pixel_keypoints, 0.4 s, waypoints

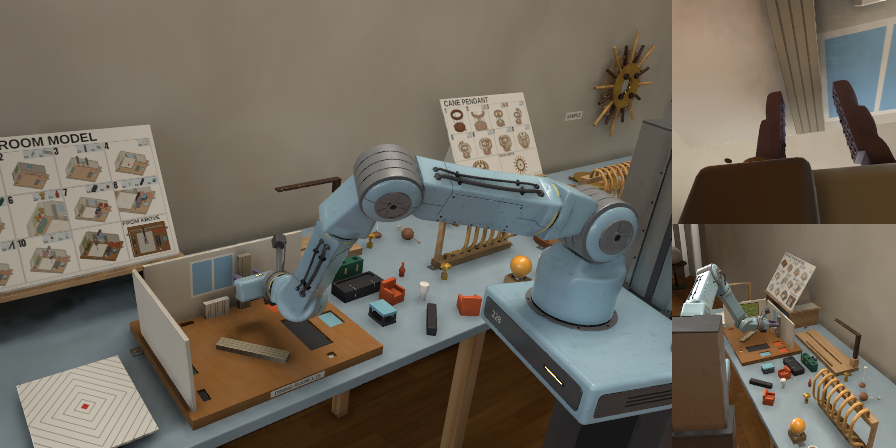R -178 111 1245, -58 -16 79, -81 18 -56, 37. Base. Camera 702, 7 -91 -40

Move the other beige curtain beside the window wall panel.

R448581474428574476406585472 B500500500
